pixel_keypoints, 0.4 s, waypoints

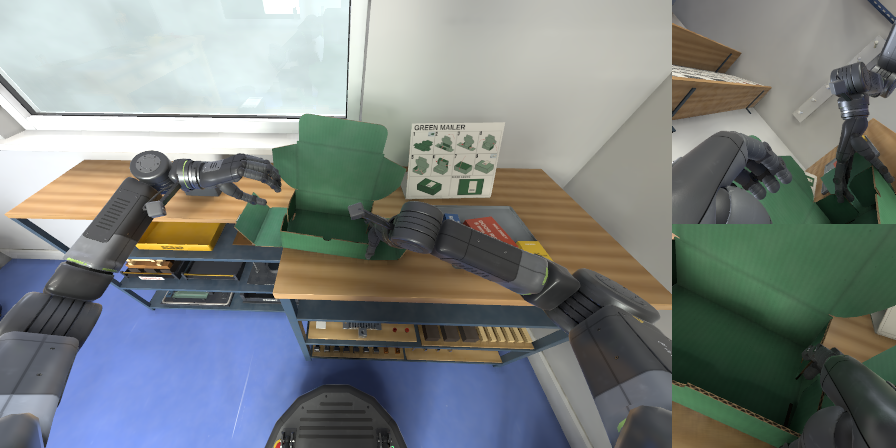R 74 63 581, -33 67 67, 15 -66 74, 81, tips 1 33 125, 20 137 103, 5 122 113, -12 131 104, -31 125 83. L -156 -69 516, 71 39 58, -70 49 52, 45, tips 15 -17 124, 21 -77 125, 4 -77 125, -12 -77 122, -27 -80 110. Base. Head 0 42. Camera 519, 0 -68 -74

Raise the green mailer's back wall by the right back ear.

R549487502526556506528517496t500501500i493497501m506501500r500500500l500500500 L401399499429465525459440515t500517500i500483500m500484500r500484500l500487498 B500500500
